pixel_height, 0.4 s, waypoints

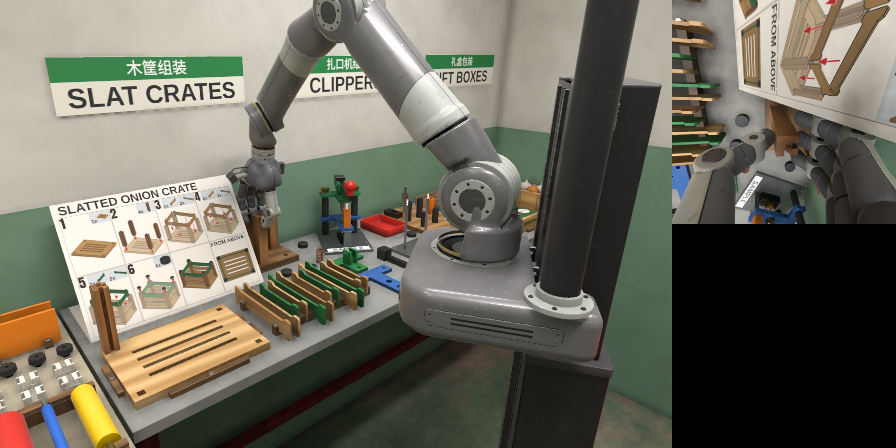R -204 421 1192, -11 98 13, -65 -17 74, 25, tips 0 -24 176, 30 22 178, 0 24 179, -30 22 178. Base. Camera 570, 0 34 94, 100 0 0

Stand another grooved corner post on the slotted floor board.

R260221139500500500482t500513495i500495498m500490496r500495498 B500500500
